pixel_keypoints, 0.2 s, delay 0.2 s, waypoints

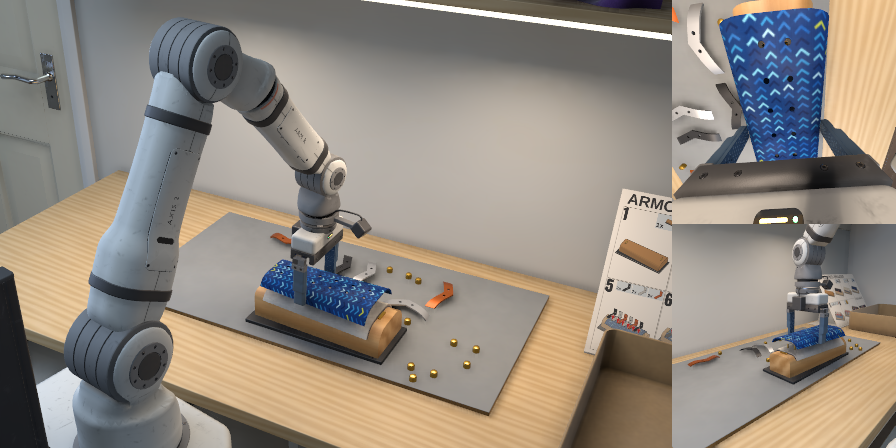R -37 107 1487, -5 87 48, -46 41 -79, 103. Camera 896, 1 -88 -47

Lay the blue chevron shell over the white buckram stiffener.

R482505502493570499464613505
